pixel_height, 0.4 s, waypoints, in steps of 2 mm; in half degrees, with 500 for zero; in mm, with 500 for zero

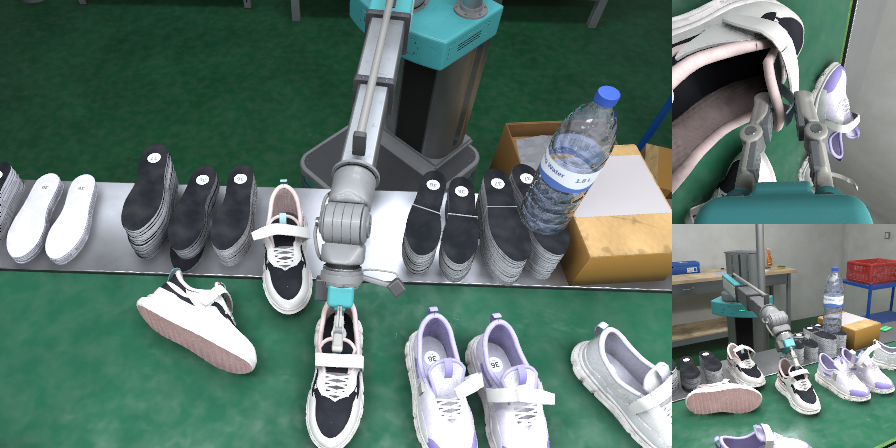R 5 812 349, -6 67 -74, -3 -74 -67, 14. Camera 1732, 0 81 59, 100 0 0

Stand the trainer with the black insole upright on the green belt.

R338343458502500500525
